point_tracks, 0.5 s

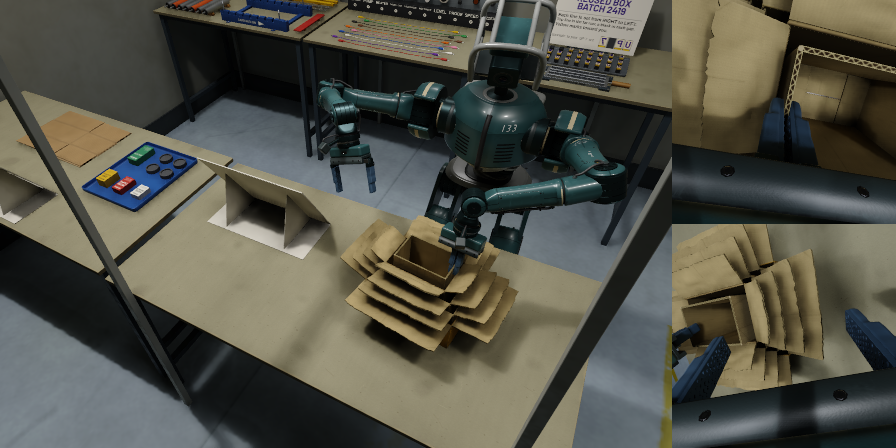R 55 -102 1326, 16 95 28, -76 -6 65, 110. L 323 123 1278, -11 85 51, -80 -38 46, 3. Base. Camera 1170, -4 -72 -69
0: (347.8, 145.2, 1.293)
1: (372.7, 187.3, 1.284)
2: (337.0, 186.9, 1.368)
10: (463.8, 231.1, 1.216)
11: (448.9, 266.2, 1.283)
12: (456.7, 269.8, 1.272)
base: (0.000, 0.000, 0.000)

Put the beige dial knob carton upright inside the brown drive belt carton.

0: (347.7, 145.4, 1.293)
1: (372.7, 187.5, 1.284)
2: (336.9, 187.0, 1.368)
10: (464.9, 223.9, 1.198)
11: (441.5, 256.0, 1.277)
12: (467.5, 267.6, 1.241)
